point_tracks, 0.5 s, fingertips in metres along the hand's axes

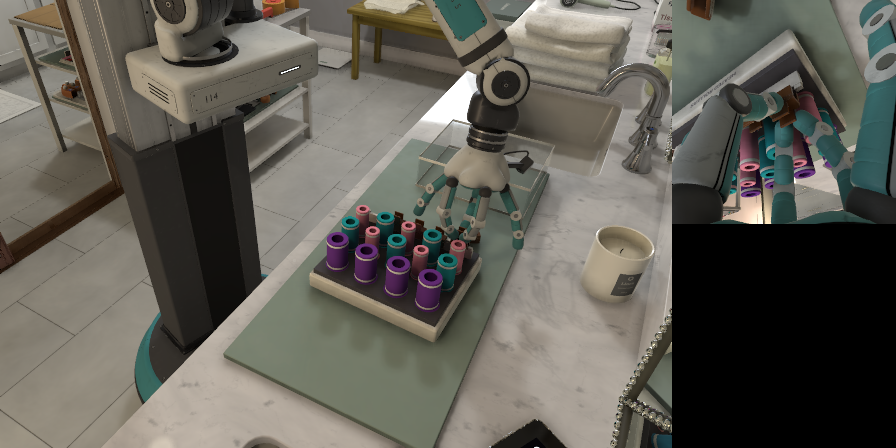R 213 12 901, -14 90 41, -49 30 -82, 15, tips 0 -15 146, 89 -29 145, 10 13 145, -9 12 146, -89 -29 145. Base. Camera 672, 0 -78 -62
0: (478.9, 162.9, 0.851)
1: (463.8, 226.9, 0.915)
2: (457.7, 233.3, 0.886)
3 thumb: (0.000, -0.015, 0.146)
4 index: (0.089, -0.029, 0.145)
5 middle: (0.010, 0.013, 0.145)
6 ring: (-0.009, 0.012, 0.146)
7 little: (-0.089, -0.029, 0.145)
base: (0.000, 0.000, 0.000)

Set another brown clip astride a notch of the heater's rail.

0: (477.6, 170.8, 0.860)
1: (461.5, 234.9, 0.918)
2: (458.0, 238.8, 0.901)
3 thumb: (0.000, -0.007, 0.142)
5 middle: (0.007, 0.008, 0.143)
6 ring: (-0.007, 0.008, 0.143)
